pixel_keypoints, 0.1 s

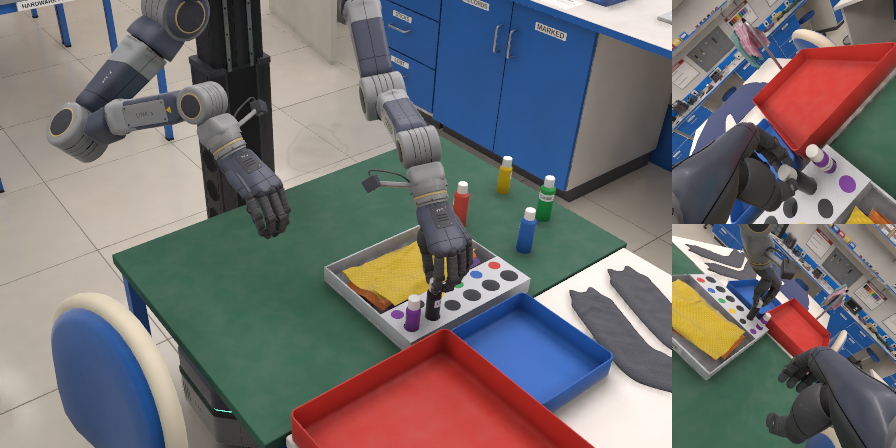R -122 -4 1363, 7 86 51, 73 30 -61, 43, tips 15 18 124, 21 76 126, 4 75 126, -13 76 122, -27 78 109. L 171 102 1328, 1 87 49, -35 -46 82, 14, tips 15 -31 124, 21 -60 126, 4 -60 125, -13 -54 122, -28 -56 109. Base. Camera 958, 0 -82 -57

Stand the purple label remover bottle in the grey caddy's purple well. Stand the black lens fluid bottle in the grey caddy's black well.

R423405500419486501444504499t500500500i500500500m500499500r500500500l500500500 L601498501595584497599592505t501489497i499508497m500503499r500500500l500499500 B500500500
